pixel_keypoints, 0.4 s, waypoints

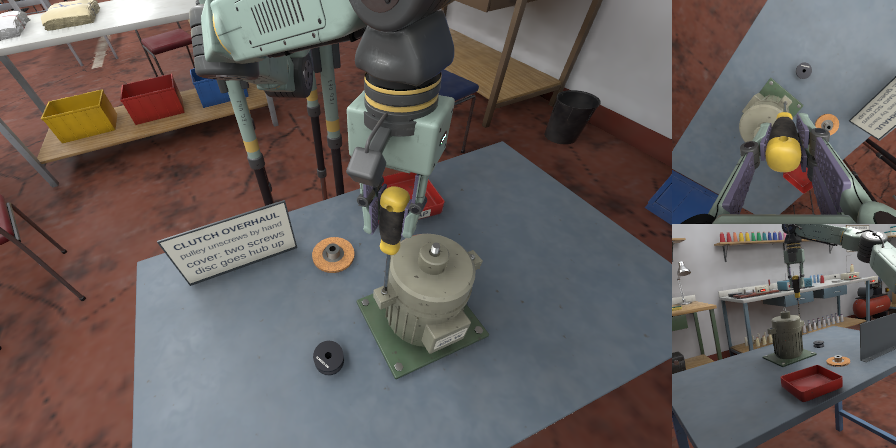R 68 -8 399, 8 68 73, -87 -31 38, 31. Base. Camera 628, -8 -67 -74

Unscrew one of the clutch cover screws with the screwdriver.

R561363503563509494547475513
